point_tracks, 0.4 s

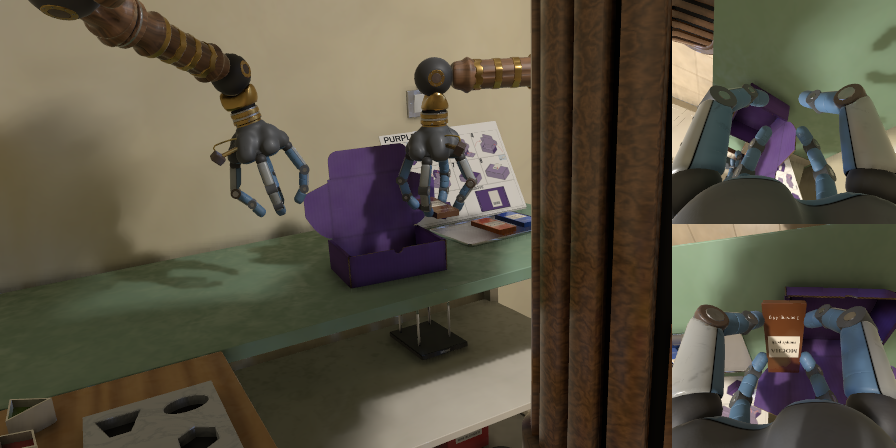R 228 -47 1293, 7 95 31, -90 -8 44, 77, tips 0 -49 179, 49 0 178, 1 48 178, -49 -1 178. L -123 -47 1215, 32 90 30, -94 34 -2, 65, tips 0 42 179, 42 0 179, 0 -42 179, -42 0 178. Base. Camera 1299, -9 -96 -25
0: (433.7, 150.8, 1.256)
1: (455.4, 203.7, 1.272)
2: (414.2, 201.0, 1.315)
3: (0.000, -0.049, 0.179)
4: (0.049, 0.000, 0.178)
5: (0.001, 0.048, 0.178)
6: (-0.049, -0.001, 0.178)
10: (258.2, 149.3, 1.179)
11: (259.5, 208.1, 1.214)
12: (296.5, 194.9, 1.216)
13: (0.000, 0.042, 0.179)
14: (0.042, 0.000, 0.179)
15: (0.000, -0.042, 0.179)
16: (-0.042, 0.000, 0.178)
base: (0.000, 0.000, 0.000)

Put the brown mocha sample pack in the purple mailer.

0: (393.5, 165.8, 1.254)
1: (412.5, 218.4, 1.273)
2: (379.1, 215.5, 1.311)
3: (0.000, -0.041, 0.176)
4: (0.039, -0.008, 0.175)
5: (-0.007, 0.038, 0.175)
6: (-0.038, 0.006, 0.174)
10: (258.0, 149.3, 1.179)
11: (259.3, 208.1, 1.215)
12: (296.3, 194.8, 1.217)
